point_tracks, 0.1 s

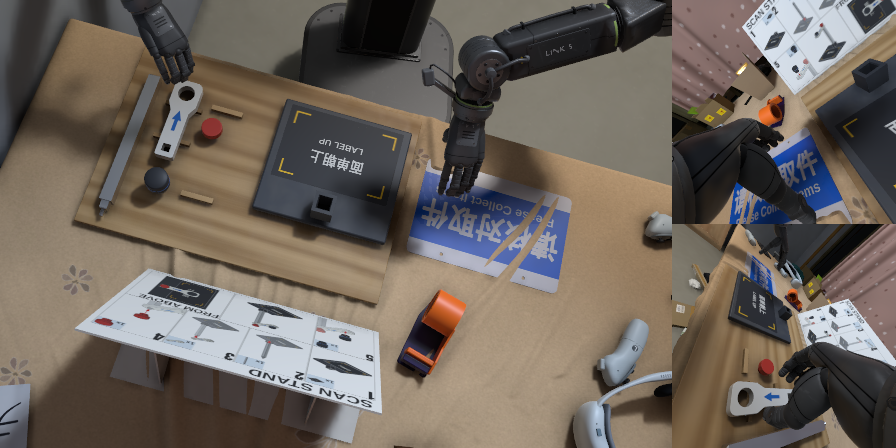R -280 -281 1148, -14 39 91, 65 73 -21, 41, tips 13 13 105, 18 66 106, 3 67 105, -10 67 102, -23 69 92. L 191 -104 1153, -9 30 95, 8 -95 31, 81, tips 13 10 103, 18 -89 104, 3 -90 105, -11 -90 102, -24 -88 86. Base. Camera 1164, 9 -30 -95
0: (167.8, 14.5, 1.039)
1: (163.5, 49.2, 1.154)
2: (184.4, 73.2, 1.142)
3: (0.013, 0.013, 0.105)
4: (0.018, 0.066, 0.106)
5: (0.003, 0.067, 0.105)
6: (-0.010, 0.067, 0.102)
7: (-0.023, 0.069, 0.092)
10: (463.3, 134.0, 1.039)
11: (445.4, 137.1, 1.169)
12: (443.5, 190.3, 1.138)
13: (0.013, 0.010, 0.103)
14: (0.018, -0.089, 0.104)
15: (0.003, -0.090, 0.105)
16: (-0.011, -0.090, 0.102)
17: (-0.024, -0.088, 0.086)
base: (0.000, 0.000, 0.000)

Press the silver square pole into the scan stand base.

0: (150.3, 23.4, 1.037)
1: (144.5, 60.2, 1.150)
2: (170.8, 80.7, 1.141)
3: (0.013, 0.012, 0.105)
10: (463.3, 133.9, 1.039)
11: (445.4, 137.1, 1.169)
12: (443.5, 190.2, 1.138)
